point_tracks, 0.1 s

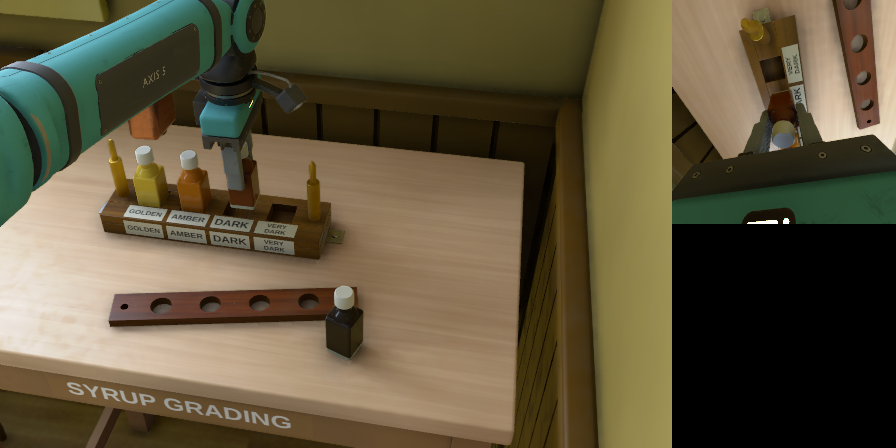R -126 -70 1054, 2 74 67, -18 66 -72, 33. Camera 761, -1 -74 -67
0: (229.6, 91.8, 0.973)
1: (244.8, 157.1, 1.073)
2: (233.8, 182.2, 1.035)

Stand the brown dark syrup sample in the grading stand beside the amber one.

0: (222.0, 93.1, 0.987)
1: (236.6, 159.7, 1.083)
2: (227.3, 179.8, 1.052)
